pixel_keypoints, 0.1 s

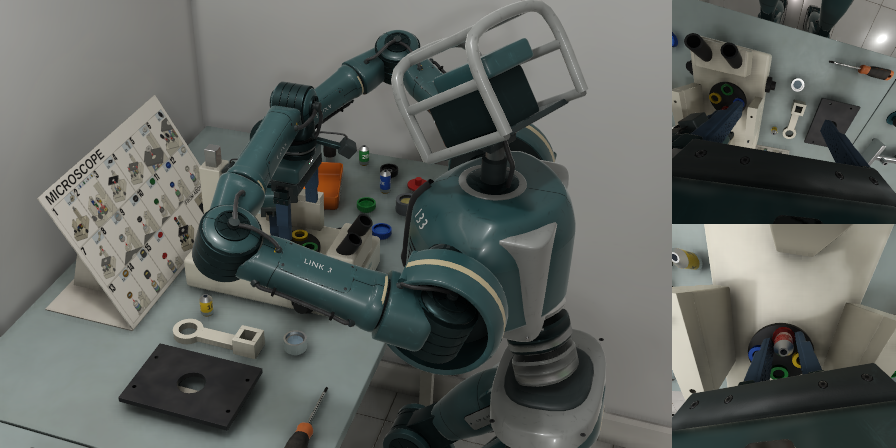R -115 17 1851, 2 83 56, -1 -56 83, 32. L -63 -18 1607, 1 82 57, -34 54 -77, 110. Base. Camera 1161, -1 -82 -56

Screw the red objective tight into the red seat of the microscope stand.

R437433500445522501436501499 B500500500
